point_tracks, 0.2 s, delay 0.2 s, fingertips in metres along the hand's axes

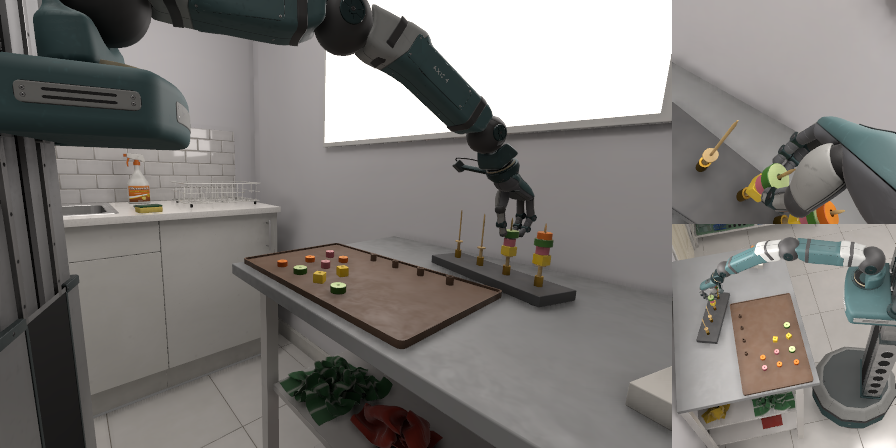R 407 14 734, -2 99 16, 95 -3 31, 27, tips 15 24 124, 23 67 125, 6 66 126. Base. Camera 257, 2 -99 -16
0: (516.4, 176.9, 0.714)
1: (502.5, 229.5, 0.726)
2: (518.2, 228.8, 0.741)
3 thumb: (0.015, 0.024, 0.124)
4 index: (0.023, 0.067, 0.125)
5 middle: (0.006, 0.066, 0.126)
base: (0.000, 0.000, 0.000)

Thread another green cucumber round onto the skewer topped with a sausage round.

0: (516.0, 177.8, 0.715)
1: (500.2, 230.5, 0.725)
2: (519.9, 229.5, 0.744)
3 thumb: (0.015, 0.018, 0.125)
4 index: (0.024, 0.073, 0.126)
5 middle: (0.006, 0.074, 0.126)
base: (0.000, 0.000, 0.001)
